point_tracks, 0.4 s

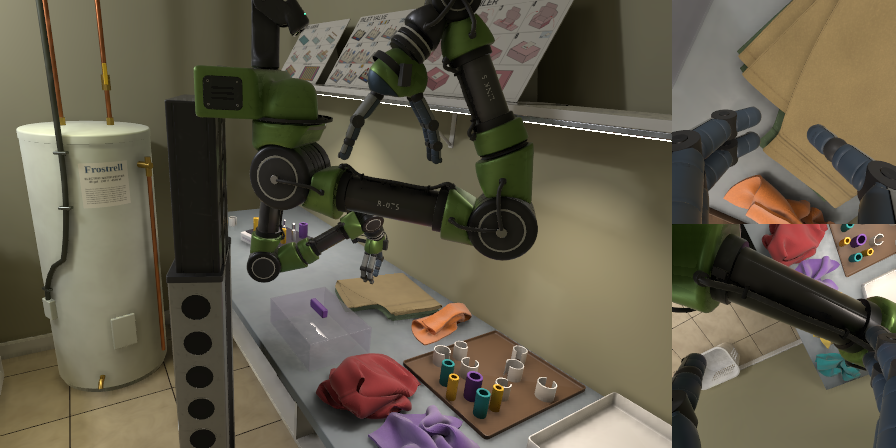R 88 -116 709, -6 95 32, 99 1 16, 126, tips 0 -75 146, 12 74 147, -12 74 147. L 119 169 1454, -6 94 33, 49 -26 83, 38, tips 0 28 146, 12 -27 147, -12 -27 147. Base. Camera 1590, 5 -95 -32
0: (397.3, 71.7, 0.671)
1: (344.9, 149.3, 0.697)
2: (433.3, 152.2, 0.720)
3: (0.000, -0.075, 0.146)
4: (0.012, 0.074, 0.147)
5: (-0.012, 0.074, 0.147)
10: (374.6, 240.5, 1.414)
11: (375.0, 271.4, 1.478)
12: (367.5, 277.6, 1.430)
13: (0.000, 0.028, 0.146)
14: (0.012, -0.027, 0.147)
15: (-0.012, -0.027, 0.147)
base: (0.000, 0.000, 0.000)

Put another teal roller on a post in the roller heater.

0: (397.3, 71.7, 0.671)
1: (344.9, 149.4, 0.697)
2: (433.3, 152.2, 0.720)
10: (393.1, 256.8, 1.316)
11: (394.9, 290.2, 1.374)
12: (383.5, 295.9, 1.334)
13: (0.000, 0.027, 0.146)
15: (-0.012, -0.026, 0.147)
